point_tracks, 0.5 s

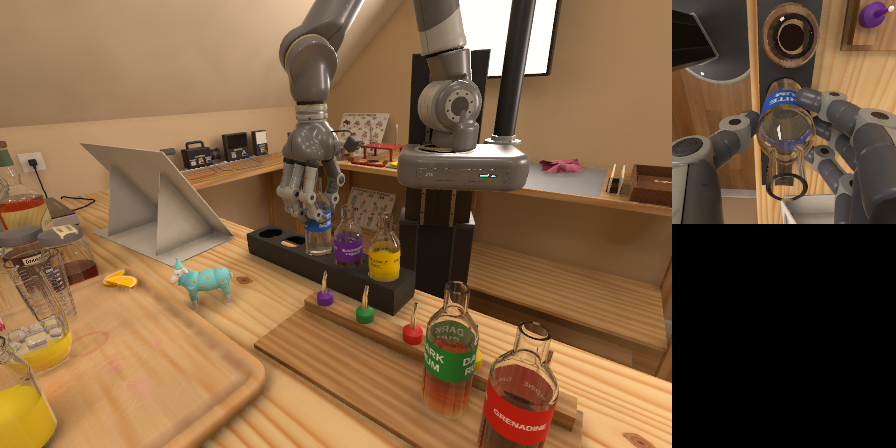R -39 -32 682, 4 93 37, -64 31 -70, 50, tips 0 -36 178, 30 20 177, 0 37 178, -30 23 177. Base. Camera 373, -3 -93 -37
0: (312.7, 149.0, 0.638)
1: (327.4, 203.1, 0.707)
2: (304.5, 212.4, 0.658)
3: (0.000, -0.036, 0.178)
4: (0.030, 0.020, 0.177)
5: (0.000, 0.037, 0.178)
6: (-0.030, 0.023, 0.177)
base: (0.000, 0.000, 0.000)

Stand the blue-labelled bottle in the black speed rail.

0: (314.4, 170.7, 0.653)
1: (326.3, 222.6, 0.717)
2: (308.7, 230.7, 0.679)
3: (0.000, -0.022, 0.174)
4: (0.030, 0.014, 0.175)
5: (0.000, 0.025, 0.175)
6: (-0.030, 0.017, 0.175)
